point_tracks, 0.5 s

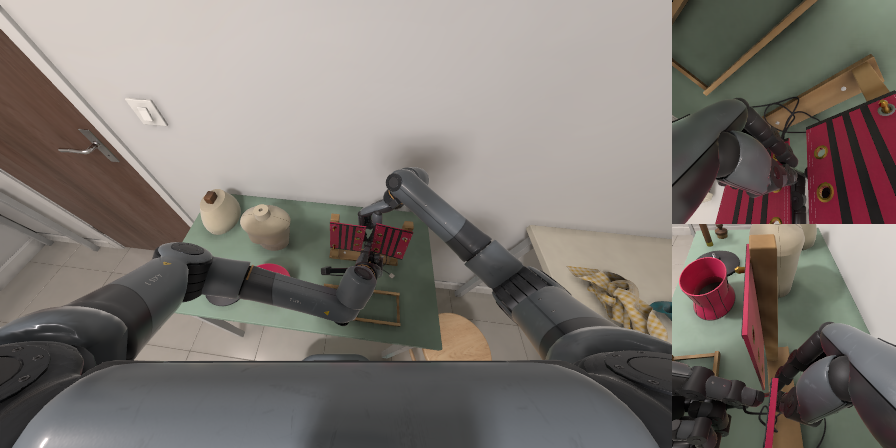R 104 42 731, -3 92 39, -80 -25 54, 0, tips 16 38 123, 24 54 126, 6 44 68, -13 42 61. L 104 74 711, 21 -71 67, -30 -70 -65, 0, tips 16 -40 124, 24 -54 126, 6 -44 72, -13 -40 64. Head 0 56. Camera 1574, 0 -56 -83
0: (371.0, 200.0, 0.685)
1: (370.3, 236.9, 0.726)
2: (364.8, 235.1, 0.737)
3: (0.016, 0.038, 0.123)
4: (0.024, 0.054, 0.126)
5: (0.006, 0.044, 0.068)
6: (-0.013, 0.042, 0.061)
10: (363.2, 280.8, 0.631)
11: (367.6, 244.8, 0.705)
12: (368.9, 248.8, 0.718)
13: (0.016, -0.040, 0.124)
14: (0.024, -0.054, 0.126)
15: (0.006, -0.044, 0.072)
16: (-0.013, -0.040, 0.064)
head: (-0.001, 0.972)

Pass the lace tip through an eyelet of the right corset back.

0: (371.1, 200.1, 0.685)
1: (371.6, 237.3, 0.723)
2: (363.7, 234.7, 0.739)
3: (0.017, 0.027, 0.124)
4: (0.024, 0.062, 0.125)
5: (0.006, 0.044, 0.073)
6: (-0.013, 0.041, 0.065)
10: (363.2, 280.8, 0.631)
11: (367.6, 244.8, 0.705)
12: (369.0, 248.9, 0.718)
13: (0.017, -0.046, 0.122)
14: (0.024, -0.049, 0.124)
